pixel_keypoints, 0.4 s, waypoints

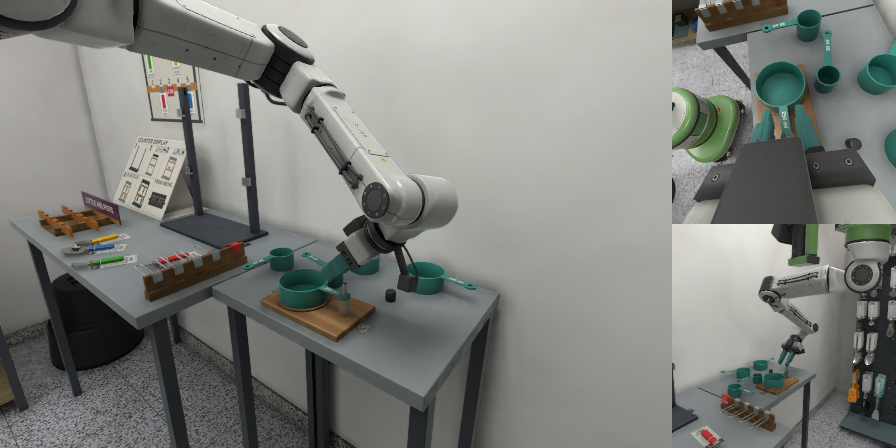R 2 82 659, -55 50 67, 64 -27 72, 32. Base. Camera 388, -1 -95 -32

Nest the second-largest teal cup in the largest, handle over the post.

R545476502516555510534535502 B500500500
